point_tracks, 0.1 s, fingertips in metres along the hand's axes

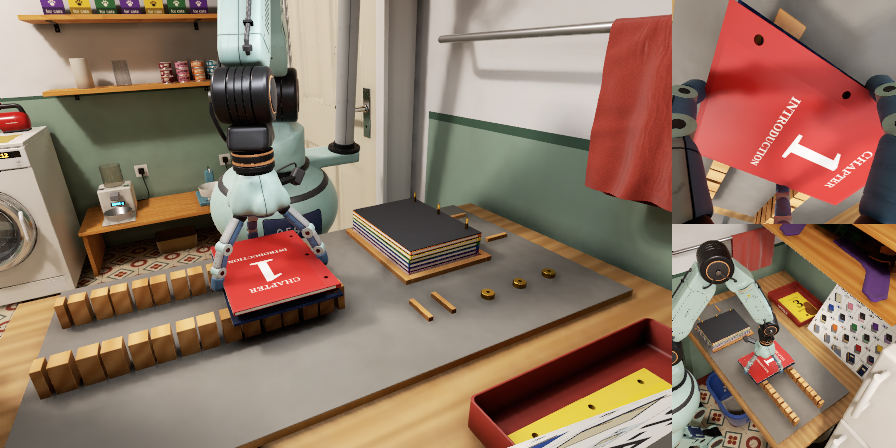R -113 57 630, 3 91 42, 40 37 -84, 142, tips 0 -86 143, 80 44 140, -80 44 140. Base. Camera 363, -4 -92 -40
0: (255.8, 187.7, 0.580)
1: (252.8, 238.4, 0.697)
2: (279.0, 284.1, 0.562)
3 thumb: (0.000, -0.086, 0.143)
4 index: (0.080, 0.044, 0.140)
5 middle: (-0.080, 0.044, 0.140)
base: (0.000, 0.000, 0.000)

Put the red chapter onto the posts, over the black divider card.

0: (254.8, 178.5, 0.574)
1: (251.8, 231.3, 0.692)
2: (278.0, 275.5, 0.556)
3 thumb: (0.000, -0.076, 0.147)
4 index: (0.059, 0.034, 0.148)
5 middle: (-0.059, 0.035, 0.148)
